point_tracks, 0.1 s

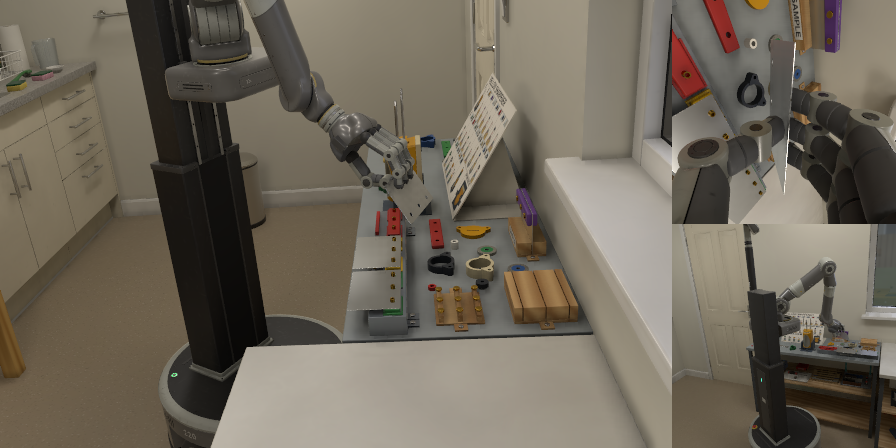R 131 -96 1470, 74 67 -5, 53 -62 -57, 0, tips 0 -10 174, 30 8 176, 0 8 177, -30 8 176. Base. Camera 1457, -10 -91 -39
0: (355.0, 139.6, 1.476)
1: (394.2, 180.7, 1.476)
2: (399.7, 174.4, 1.465)
3: (0.000, -0.010, 0.174)
4: (0.030, 0.008, 0.176)
5: (0.000, 0.008, 0.177)
6: (-0.030, 0.008, 0.176)
base: (0.000, 0.000, 0.000)

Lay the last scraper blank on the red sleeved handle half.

0: (355.2, 139.1, 1.477)
1: (394.3, 180.3, 1.476)
2: (399.8, 174.0, 1.465)
3: (0.000, 0.011, 0.163)
4: (0.030, -0.010, 0.167)
5: (0.000, -0.011, 0.167)
6: (-0.030, -0.010, 0.167)
